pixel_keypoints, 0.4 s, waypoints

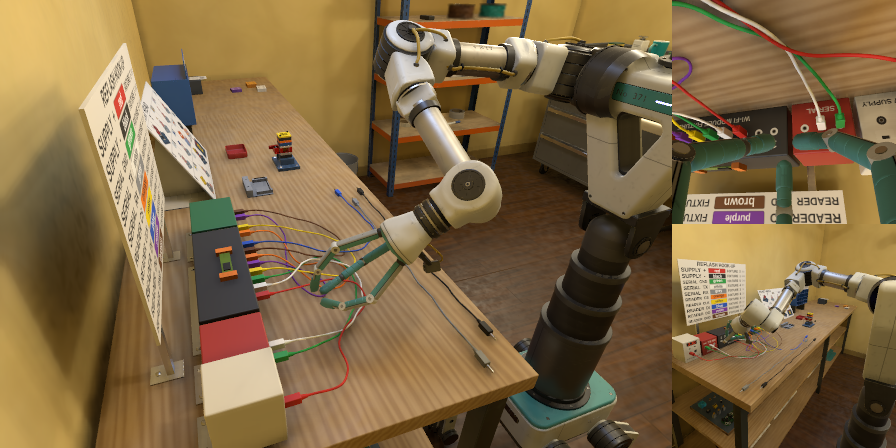R -22 115 687, -78 56 27, -25 12 -96, 19, tips 0 -16 200, 14 8 200, -14 8 200. Base. Camera 567, 0 -85 -53

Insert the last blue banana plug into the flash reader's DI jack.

R535468645500513678487516692t500499500i500500500m500500500 B500500500
